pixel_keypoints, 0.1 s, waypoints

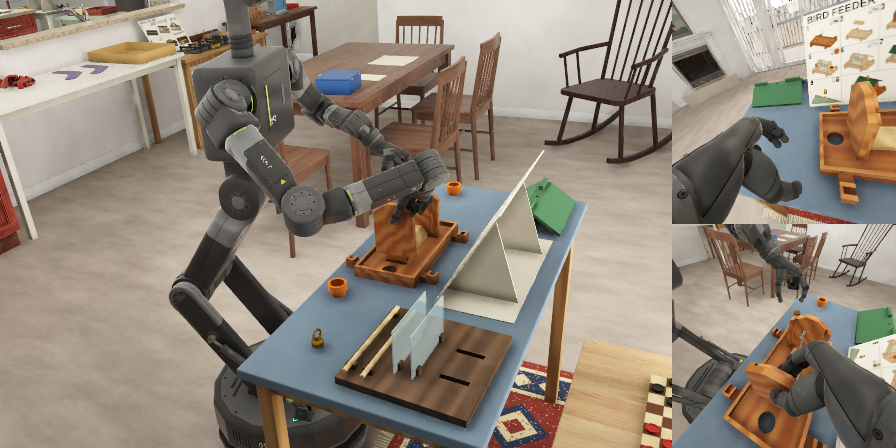R 156 -17 1616, -42 78 47, 34 -35 87, 10, tips 18 30 125, 24 56 126, 5 55 124, -10 43 56, -22 42 51. L 199 -126 1909, 17 98 8, -98 16 7, 60, tips 15 -9 124, 24 -84 125, 7 -84 125, -9 -40 66, -21 -40 59. Base. Camera 860, -8 -89 -44

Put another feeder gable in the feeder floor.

R581435502559493505561489499t500527490i497486494m500491495r501498500l500500500 L558378500549440500578433500t500500500i500500500m500500500r500500500l500500499 B500500500
